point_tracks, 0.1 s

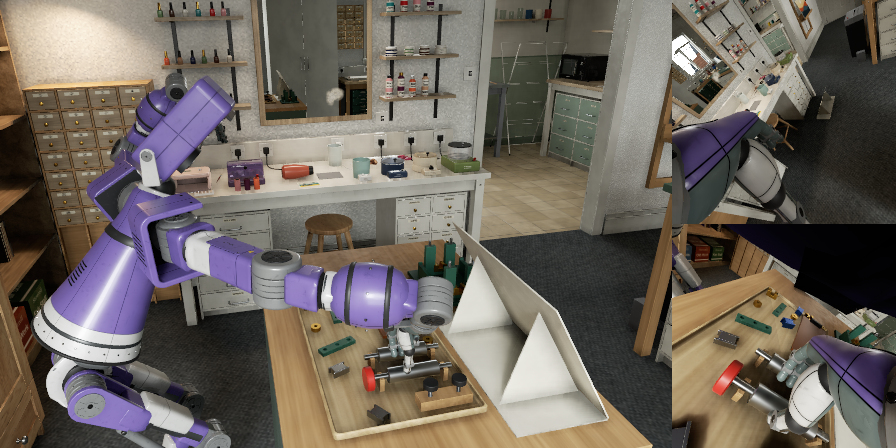R 137 278 1035, 3 92 38, -21 -36 91, 40, tips 15 19 124, 24 74 125, 6 74 126, -10 40 66. L -423 -277 1712, 2 93 37, -56 32 -76, 96, tips 15 12 123, 21 -106 124, 4 -106 125, -13 -107 122. Base. Camera 1580, -2 -93 -37
0: (402.8, 307.6, 0.989)
1: (406.4, 366.8, 1.008)
2: (396.7, 349.0, 1.062)
3: (0.015, 0.019, 0.124)
4: (0.024, 0.074, 0.125)
5: (0.006, 0.074, 0.126)
6: (-0.010, 0.040, 0.066)
10: (206.9, 106.1, 1.667)
11: (198.0, 145.2, 1.668)
12: (223.5, 138.5, 1.756)
13: (0.015, 0.012, 0.123)
14: (0.021, -0.106, 0.124)
15: (0.004, -0.106, 0.125)
16: (-0.013, -0.107, 0.122)
base: (0.000, 0.000, 0.000)

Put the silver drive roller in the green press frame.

0: (403.1, 315.4, 0.997)
1: (406.5, 374.1, 1.015)
2: (396.6, 356.2, 1.069)
6: (-0.010, 0.041, 0.066)
10: (207.0, 106.1, 1.667)
11: (198.1, 145.2, 1.668)
12: (223.5, 138.5, 1.757)
